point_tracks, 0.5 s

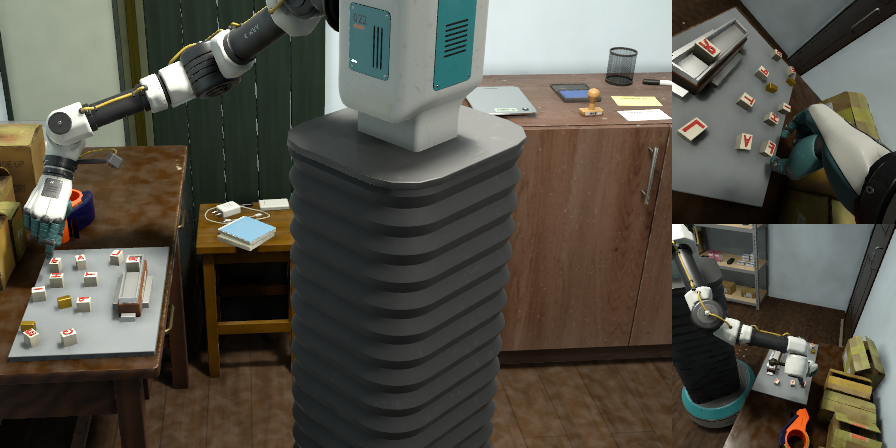R -558 45 1847, -19 87 45, -3 45 -89, 21, tips 15 21 125, 15 71 125, 7 43 74, -10 40 66, -22 39 59. Base. Camera 1712, 1 -89 -46
0: (56.1, 191.8, 1.794)
1: (55.5, 240.8, 1.866)
2: (49.5, 250.7, 1.829)
3: (0.015, 0.021, 0.125)
4: (0.015, 0.071, 0.125)
5: (0.007, 0.043, 0.074)
6: (-0.010, 0.040, 0.066)
7: (-0.022, 0.039, 0.059)
base: (0.000, 0.000, 0.000)

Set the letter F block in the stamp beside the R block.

0: (56.8, 198.9, 1.801)
1: (56.0, 247.4, 1.873)
2: (50.6, 257.4, 1.837)
4: (0.015, 0.072, 0.125)
7: (-0.021, 0.039, 0.059)
